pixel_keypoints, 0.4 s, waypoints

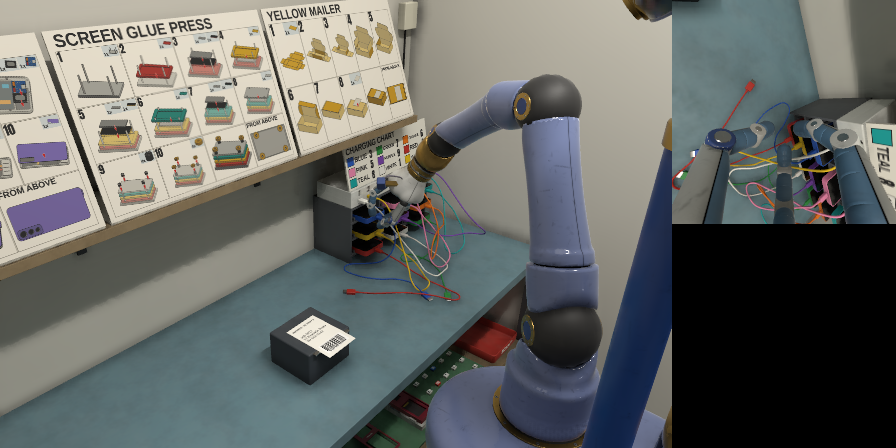R 107 -15 1305, -49 64 59, -1 -68 73, 26, tips 0 -21 147, 18 10 147, -18 11 147. Base. Camera 759, 0 -89 -45

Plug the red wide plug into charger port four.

R542481511531556497523536503t500501500i500500500m500499499 B500499500
